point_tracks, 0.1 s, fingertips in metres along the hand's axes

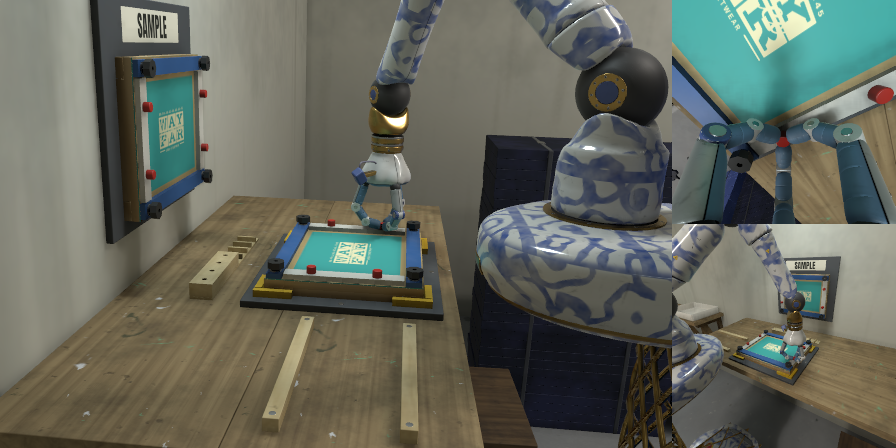R 89 9 1248, -3 96 27, -41 -26 88, 9, tips 0 -13 131, 10 6 132, -12 6 131. Base. Camera 384, 3 -96 -27
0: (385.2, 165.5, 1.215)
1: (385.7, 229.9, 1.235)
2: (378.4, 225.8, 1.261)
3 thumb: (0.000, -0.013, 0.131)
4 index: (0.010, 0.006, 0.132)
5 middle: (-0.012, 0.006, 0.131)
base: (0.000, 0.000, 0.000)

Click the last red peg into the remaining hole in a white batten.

0: (385.0, 165.0, 1.215)
1: (386.2, 229.7, 1.233)
2: (377.9, 225.1, 1.262)
3 thumb: (0.000, -0.016, 0.132)
4 index: (0.012, 0.007, 0.132)
5 middle: (-0.014, 0.007, 0.132)
